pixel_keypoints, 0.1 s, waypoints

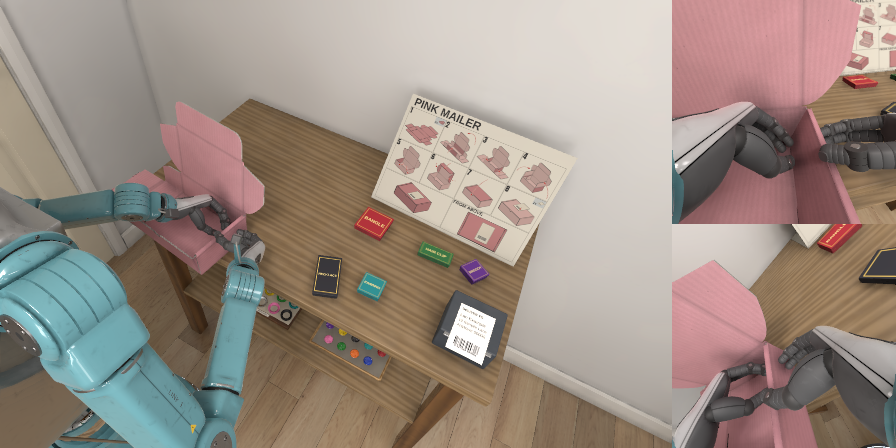R -251 28 966, -73 -41 55, 62 -5 78, 48, tips 20 15 124, 21 77 125, 4 78 125. L -285 14 1015, 50 69 52, -33 71 -63, 12, tips 10 -35 123, 21 -62 125, 4 -63 126. Base. Camera 841, 8 -64 -76

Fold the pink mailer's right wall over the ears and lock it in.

R426543498379513489402514499t487498499i500505500m500502500 L359461498387522496396505500t507507503i500500500m500501499 B500499500
